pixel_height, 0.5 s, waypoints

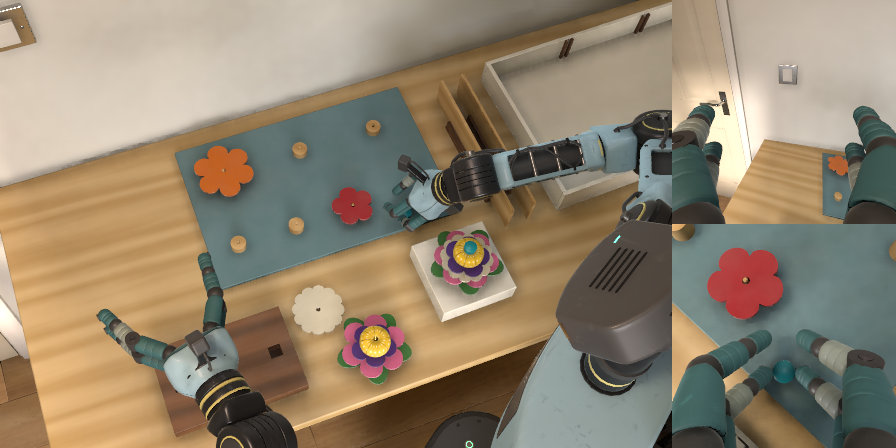R 156 1439 788, -46 85 24, 46 0 89, 19, tips 19 -18 131, 19 18 131, -19 18 131, -19 -19 131. L -184 1003 418, -56 7 83, 83 1 56, 112, tips 19 66 131, 19 -66 131, -19 -66 131, -19 66 131. Base. Camera 1476, 2 89 46, 100 -3 0

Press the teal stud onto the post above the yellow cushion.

R400203037500500500481t500510500i500489500m500498500r500502500 L160296472500500500500 B500500500
